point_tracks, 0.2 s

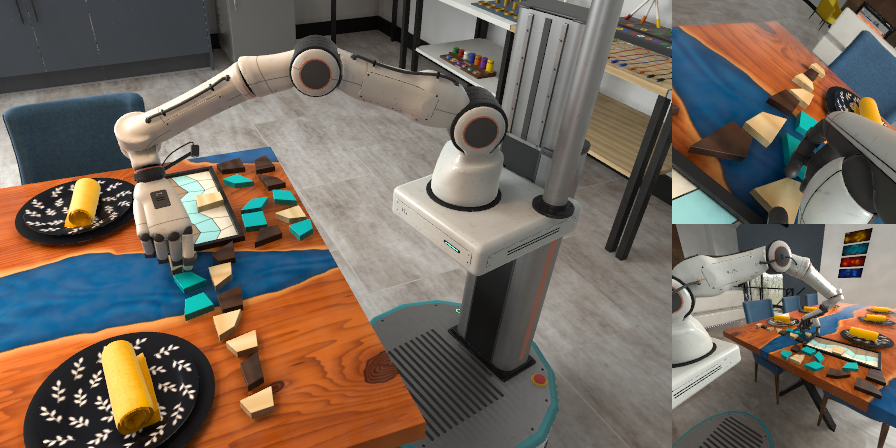R -349 84 1252, -2 81 59, 46 53 -71, 24, tips 24 34 155, 24 98 156, 9 61 101, -14 57 90, -30 56 82. Base. Camera 798, 0 -82 -57
0: (173.0, 217.0, 1.181)
1: (178.4, 254.5, 1.268)
2: (183.6, 265.8, 1.236)
3: (0.024, 0.034, 0.155)
4: (0.024, 0.098, 0.156)
5: (0.009, 0.061, 0.101)
6: (-0.014, 0.057, 0.090)
7: (-0.030, 0.056, 0.082)
base: (0.000, 0.000, 0.000)

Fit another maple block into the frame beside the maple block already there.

0: (172.9, 216.6, 1.181)
1: (179.2, 256.0, 1.262)
2: (182.6, 263.5, 1.241)
3: (0.024, 0.043, 0.153)
4: (0.026, 0.089, 0.154)
5: (0.009, 0.061, 0.096)
6: (-0.014, 0.057, 0.086)
7: (-0.029, 0.057, 0.078)
